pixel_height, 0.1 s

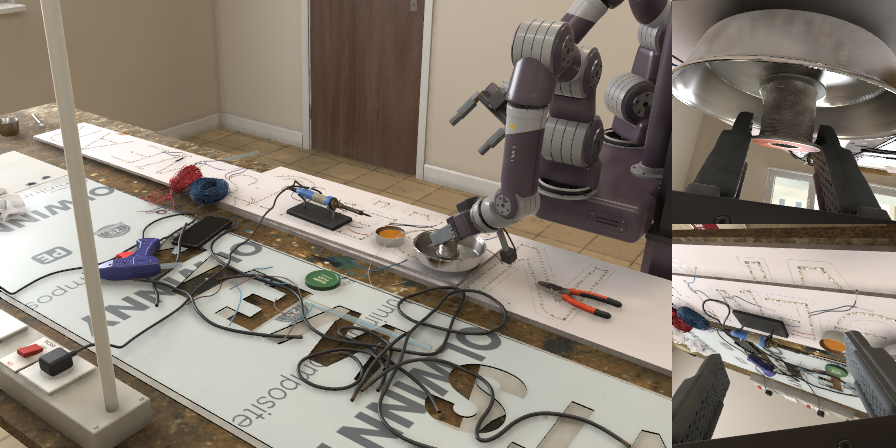R 313 539 1661, -70 70 -12, 61 50 -62, 90. L 232 665 1381, -43 62 65, -83 1 -56, 48. Camera 743, 0 42 91, 100 0 0

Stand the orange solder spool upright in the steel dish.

R468134203 L446237072500500500490
